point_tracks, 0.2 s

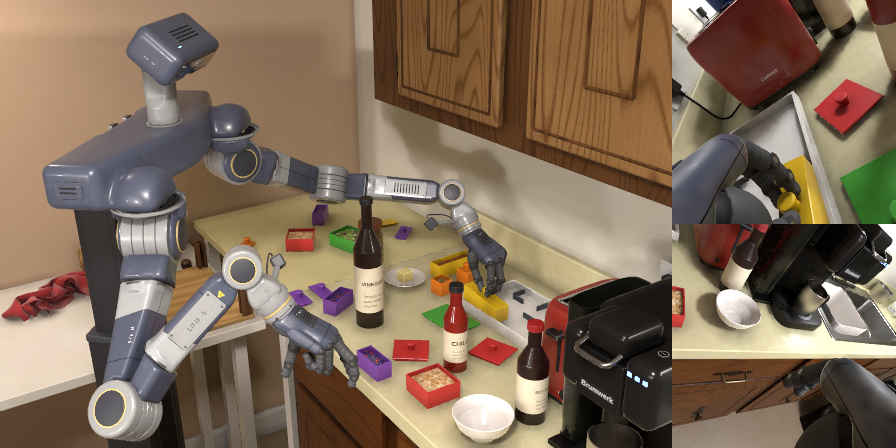R -29 259 1371, 4 92 39, 98 4 -21, 96, tips 15 -12 123, 23 106 124, 6 106 125, -10 40 66, -22 39 60. L 354 152 1897, 8 93 35, -63 -23 75, 9, tips 15 -38 122, 25 -63 127, 6 -62 127, -10 -43 56, -22 -42 51. Base. Camera 971, -5 -92 -39
0: (314.1, 312.5, 1.324)
1: (285.5, 370.6, 1.383)
2: (350.9, 376.3, 1.358)
3: (0.015, -0.012, 0.123)
4: (0.023, 0.106, 0.124)
5: (0.006, 0.106, 0.125)
6: (-0.010, 0.040, 0.066)
7: (-0.022, 0.039, 0.060)
10: (482.9, 240.4, 1.855)
11: (479.1, 285.2, 1.908)
12: (488.5, 288.7, 1.886)
13: (0.015, -0.038, 0.122)
14: (0.025, -0.063, 0.127)
15: (0.006, -0.062, 0.127)
16: (-0.010, -0.043, 0.056)
17: (-0.022, -0.042, 0.051)
base: (0.000, 0.000, 0.000)

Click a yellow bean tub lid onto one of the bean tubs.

0: (314.1, 312.0, 1.324)
1: (285.5, 370.1, 1.384)
2: (350.9, 375.9, 1.359)
7: (-0.021, 0.039, 0.060)
10: (481.4, 243.4, 1.863)
11: (478.9, 288.5, 1.912)
12: (485.3, 290.9, 1.897)
13: (0.015, -0.042, 0.121)
14: (0.023, -0.053, 0.124)
15: (0.006, -0.052, 0.123)
base: (0.000, 0.000, 0.001)
